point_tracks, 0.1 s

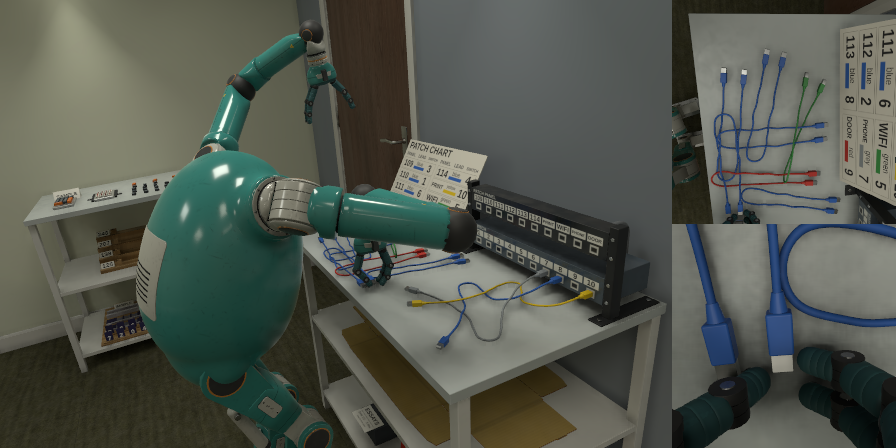R 105 153 1269, 14 93 33, 94 -23 25, 15, tips 0 -17 145, 12 16 147, -12 16 147. L -19 -353 1462, 23 85 47, 92 -35 19, 126, tips 0 75 145, 12 -74 147, -12 -74 147. Base. Camera 1413, -11 -93 -35
0: (368.6, 238.4, 1.230)
1: (367.8, 280.8, 1.265)
2: (379.7, 277.4, 1.273)
3: (0.000, -0.017, 0.145)
4: (0.012, 0.016, 0.147)
5: (-0.012, 0.016, 0.147)
10: (319.8, 71.8, 1.405)
11: (350.2, 103.3, 1.476)
12: (307.4, 117.4, 1.448)
13: (0.000, 0.075, 0.145)
14: (0.012, -0.074, 0.147)
15: (-0.012, -0.074, 0.147)
base: (0.000, 0.000, 0.000)

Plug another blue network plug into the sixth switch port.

0: (366.8, 238.5, 1.233)
1: (365.2, 281.1, 1.267)
2: (378.8, 277.2, 1.277)
3: (0.000, -0.019, 0.145)
4: (0.012, 0.018, 0.147)
5: (-0.012, 0.018, 0.147)
10: (319.8, 71.9, 1.405)
11: (350.3, 103.4, 1.476)
12: (307.4, 117.5, 1.448)
